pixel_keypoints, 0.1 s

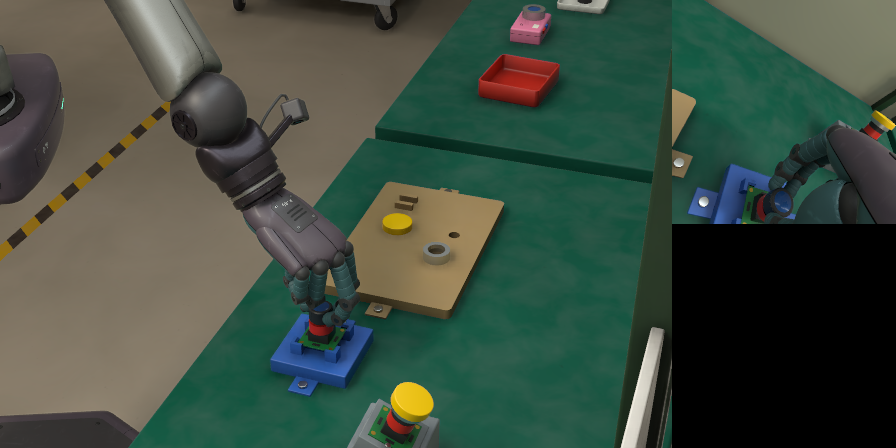R -16 86 1181, 5 84 55, 81 29 -52, 18, tips 14 30 124, 24 62 125, 6 64 125, -10 43 56, -22 42 51. Camera 1577, -3 -84 -54

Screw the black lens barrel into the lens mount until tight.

R478479504477615501490629505t504513497i499492497m500492498r500500500l501499501
